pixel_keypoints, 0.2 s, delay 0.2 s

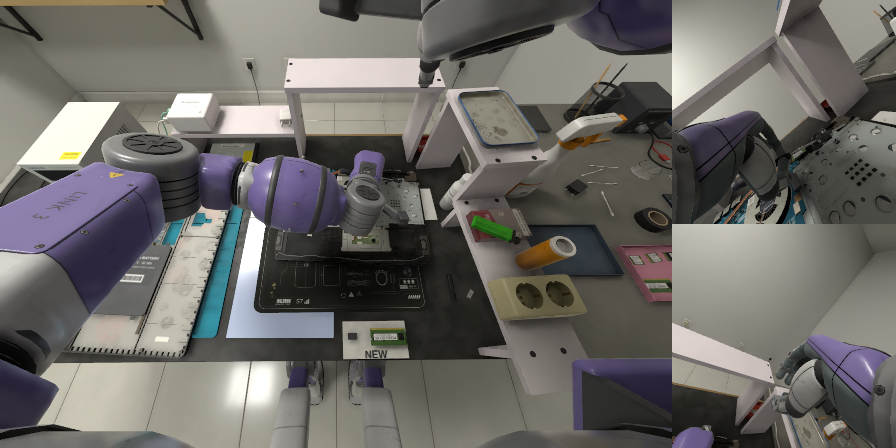R 123 -207 290, 16 7 98, 34 -94 1, 24, tips 15 28 124, 24 67 125, 6 66 125, -10 40 66. L 87 -120 576, 5 2 100, -19 98 -1, 0, tips 19 -40 106, 19 -57 107, 6 -45 62, -10 -44 55. Base. Head 0 63. Camera 500, 0 -45 -89

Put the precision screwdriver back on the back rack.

R634109500589281500598238500t500500500i500500500m500500500r500500500 L540415494532440496533423495t504476484i508526475r500500500 E500499
